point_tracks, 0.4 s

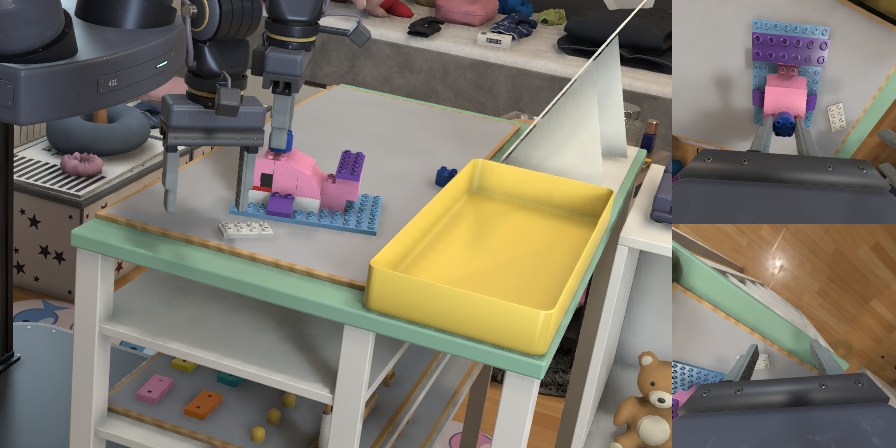R -150 -28 1298, -12 92 37, -94 2 -34, 74. L -72 -117 1468, -12 92 37, -10 36 -93, 31. Base. Camera 545, 12 -92 -37
0: (213.4, 99.3, 1.254)
1: (244.3, 198.7, 1.314)
2: (165.3, 199.4, 1.282)
10: (289.1, 43.9, 1.423)
11: (277.0, 139.3, 1.444)
12: (282.7, 128.3, 1.491)
base: (0.000, 0.000, 0.000)

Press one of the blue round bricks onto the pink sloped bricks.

0: (213.4, 99.2, 1.254)
1: (244.3, 198.6, 1.314)
2: (165.3, 199.3, 1.282)
10: (288.4, 47.1, 1.424)
11: (278.1, 139.0, 1.459)
12: (280.4, 134.6, 1.478)
